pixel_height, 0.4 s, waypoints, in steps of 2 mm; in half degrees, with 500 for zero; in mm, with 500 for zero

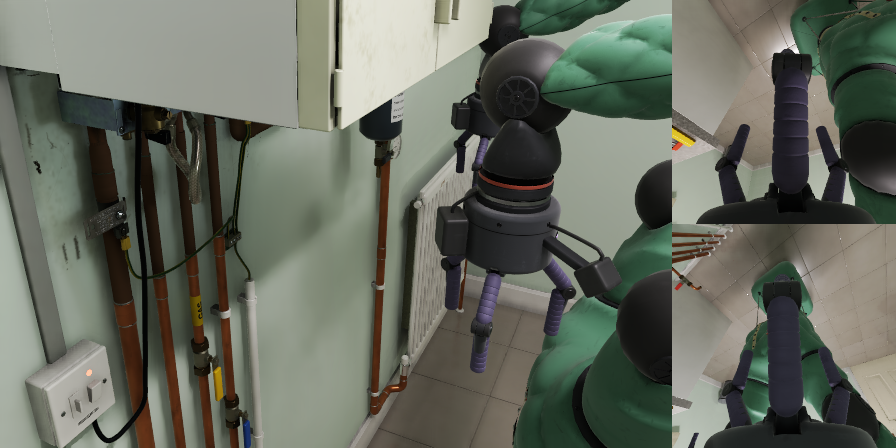R 251 398 976, 0 100 0, 44 0 90, 102. L 157 367 508, 0 100 0, 44 0 90, 102. Camera 1439, 1 44 90, 100 -1 0

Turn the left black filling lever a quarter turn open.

R481198506 L488358522
